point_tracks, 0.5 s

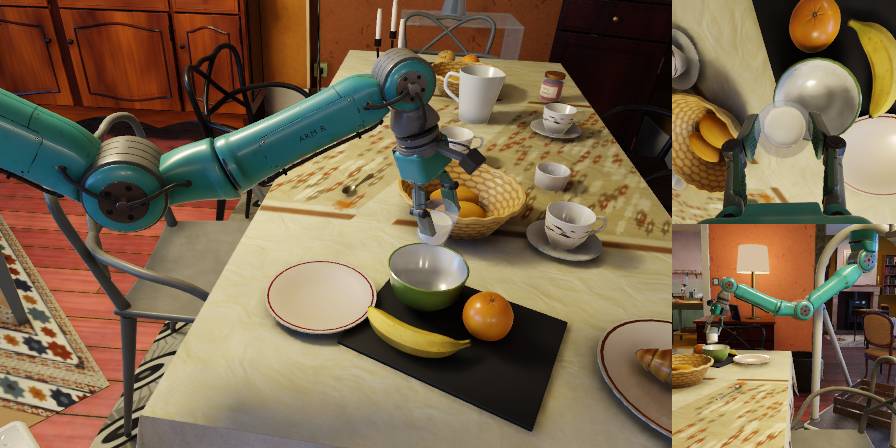R 165 -13 829, 32 79 53, -69 57 -44, 53. Camera 595, 2 -84 -54
0: (421.0, 150.3, 0.766)
1: (451.9, 202.2, 0.846)
2: (424.3, 228.2, 0.813)

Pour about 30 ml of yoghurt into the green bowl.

0: (421.2, 160.5, 0.751)
1: (448.2, 204.1, 0.843)
2: (422.2, 228.9, 0.824)
